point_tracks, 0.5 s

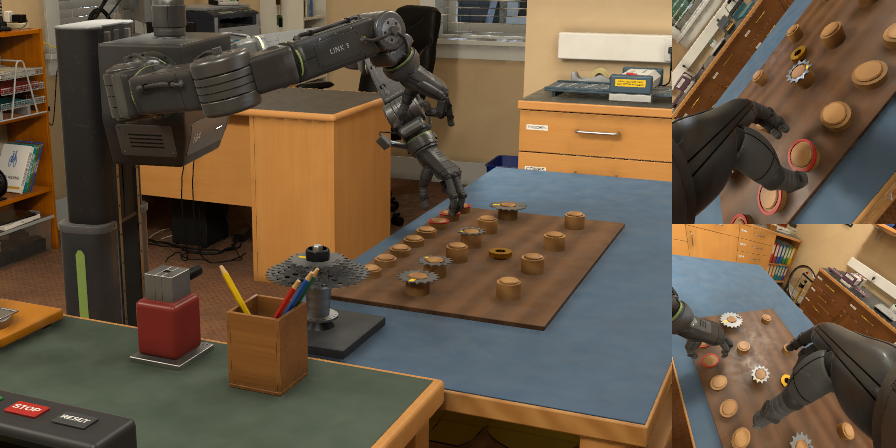R 157 -180 1863, -4 85 53, 99 -4 14, 58, tips 12 -9 104, 12 87 104, 5 37 62, -8 34 55, -18 32 50. L 204 -33 2077, 1 97 26, -77 -16 62, 52, tips 13 -7 104, 20 -71 105, 5 -72 105, -8 -34 55, -18 -33 50. Base. Camera 557, -1 -97 -26
0: (429.8, 57.9, 1.800)
1: (402.4, 121.8, 1.858)
2: (445.5, 120.4, 1.869)
3: (0.012, -0.009, 0.104)
4: (0.012, 0.087, 0.104)
5: (0.005, 0.037, 0.062)
6: (-0.008, 0.034, 0.055)
7: (-0.018, 0.032, 0.050)
10: (439.5, 146.2, 2.045)
11: (423.6, 203.5, 2.099)
12: (453.9, 209.0, 2.054)
13: (0.013, -0.007, 0.104)
14: (0.020, -0.071, 0.105)
15: (0.005, -0.072, 0.105)
16: (-0.008, -0.034, 0.055)
17: (-0.018, -0.033, 0.050)
base: (0.000, 0.000, 0.000)

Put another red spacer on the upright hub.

0: (430.0, 57.8, 1.799)
1: (402.4, 121.7, 1.857)
2: (445.8, 120.3, 1.868)
5: (0.005, 0.037, 0.061)
6: (-0.008, 0.034, 0.056)
7: (-0.017, 0.033, 0.049)
10: (439.4, 146.2, 2.044)
11: (423.4, 203.6, 2.097)
12: (453.7, 209.1, 2.052)
15: (0.005, -0.071, 0.105)
17: (-0.017, -0.033, 0.050)
